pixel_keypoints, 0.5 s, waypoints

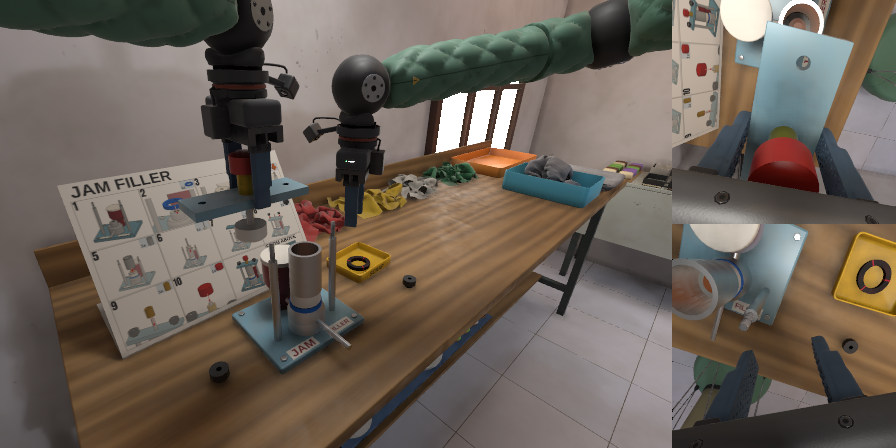R 32 -19 594, -3 91 42, 23 -40 89, 50. L -118 -43 455, -2 91 41, 66 32 -68, 58. Base. Camera 443, 2 -91 -42

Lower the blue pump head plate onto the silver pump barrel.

R561441631552539627559516613 L465342650481471650455453622 B500500500
